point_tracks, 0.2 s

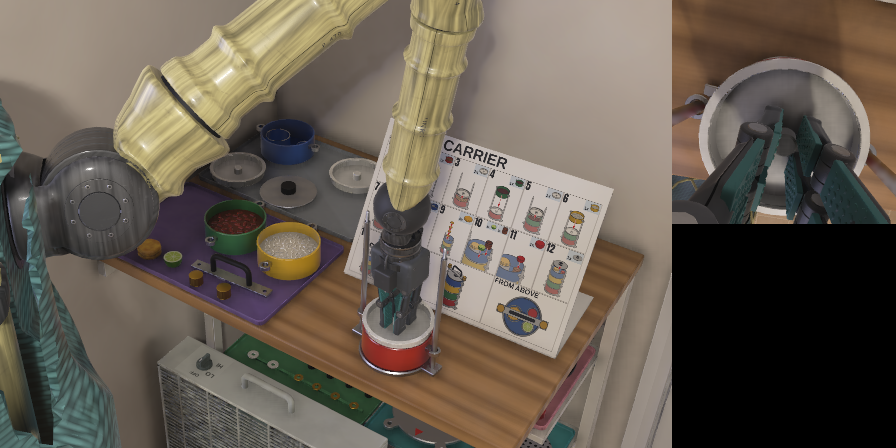R 103 151 1576, 2 77 64, 77 39 -50, 14. Base. Camera 1985, 2 -81 -59
0: (399.2, 260.0, 1.500)
1: (389.0, 309.6, 1.585)
2: (405.7, 318.9, 1.568)
base: (0.000, 0.000, 0.000)

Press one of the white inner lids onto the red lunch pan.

0: (400.7, 260.1, 1.504)
1: (392.7, 313.1, 1.583)
2: (402.4, 318.4, 1.573)
